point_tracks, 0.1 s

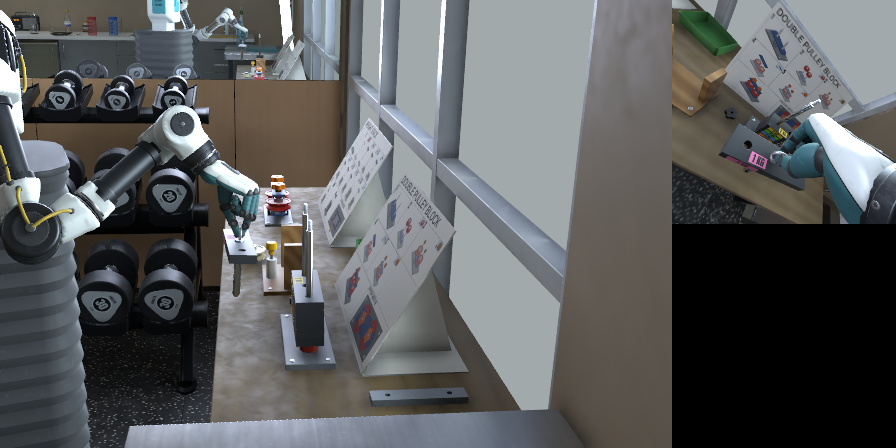R -181 13 1481, 1 98 19, 99 -3 10, 0, tips 15 44 124, 17 50 124, 6 45 63, -10 43 56, -22 42 51. Base. Camera 661, 2 -95 -30
0: (236.6, 166.3, 1.459)
1: (233.3, 230.2, 1.480)
2: (244.0, 229.8, 1.482)
3: (0.015, 0.044, 0.124)
4: (0.017, 0.050, 0.124)
5: (0.006, 0.045, 0.063)
6: (-0.010, 0.043, 0.056)
7: (-0.022, 0.042, 0.051)
base: (0.000, 0.000, 0.000)

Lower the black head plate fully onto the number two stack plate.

0: (236.5, 164.2, 1.459)
1: (233.1, 228.1, 1.480)
2: (243.9, 227.8, 1.482)
3: (0.020, 0.072, 0.110)
4: (0.022, 0.025, 0.110)
6: (-0.010, 0.044, 0.056)
base: (0.000, 0.000, -0.036)
